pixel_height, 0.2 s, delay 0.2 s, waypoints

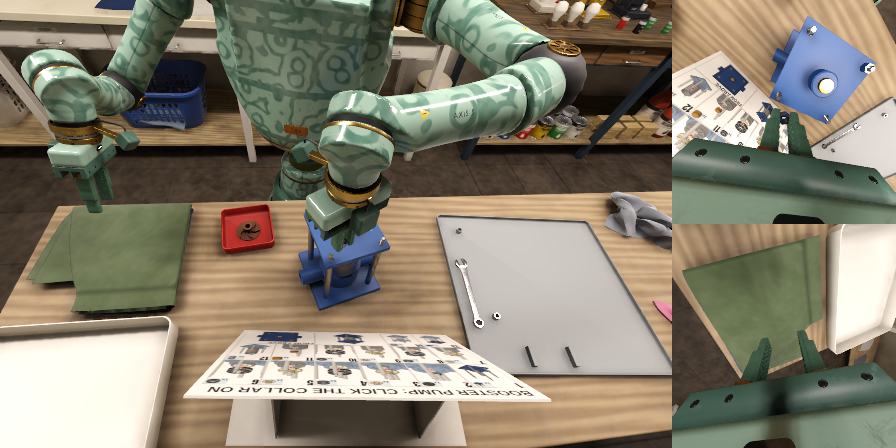R -413 489 387, -7 94 -33, 11 -33 -94, 38. L 44 416 272, 1 100 1, 81 -1 58, 12. Base. Camera 660, 6 81 59, 100 -8 0

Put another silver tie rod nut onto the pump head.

R099199172500500500500 L332243230499490501488 B500499500
